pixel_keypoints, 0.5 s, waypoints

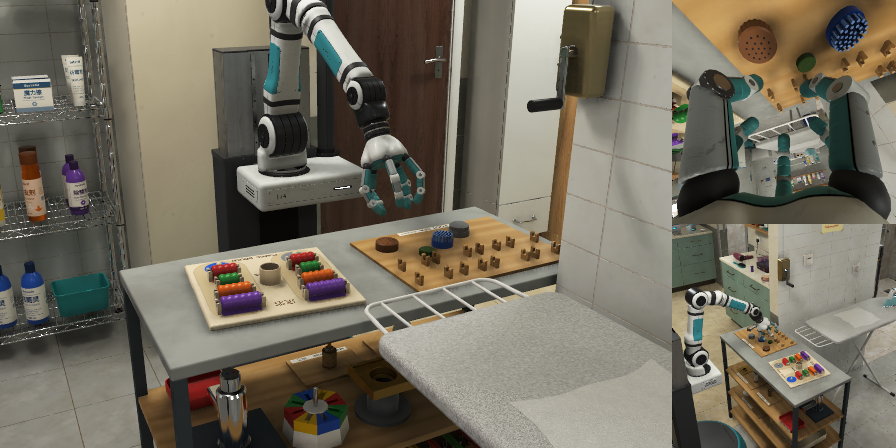R 132 -45 1505, 26 96 -11, 59 -25 -77, 75, tips 0 -51 147, 40 -13 147, 25 35 147, -26 35 147, -41 -13 147. Base. Camera 598, 0 -94 -34

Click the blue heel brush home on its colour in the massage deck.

R591390499582468517611471533t500512500i495502500m496495499r504495499l506502500 B501500500
